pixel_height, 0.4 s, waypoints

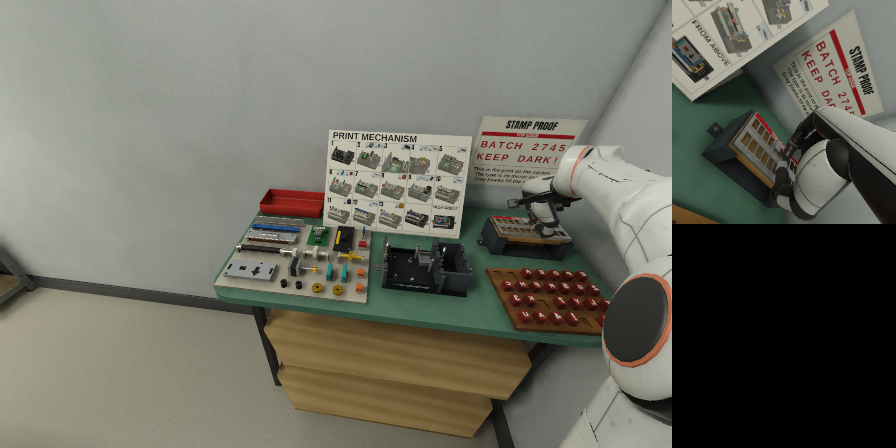R 543 443 576, 39 92 3, 15 -10 98, 5, tips 25 47 154, 25 84 156, 9 64 89, -14 61 80, -31 59 73. Base. Camera 535, 0 60 80, 100 0 0

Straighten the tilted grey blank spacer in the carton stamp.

R536225092500500487495t501505498i500497499m500499500r500500500l501500501 B500500500
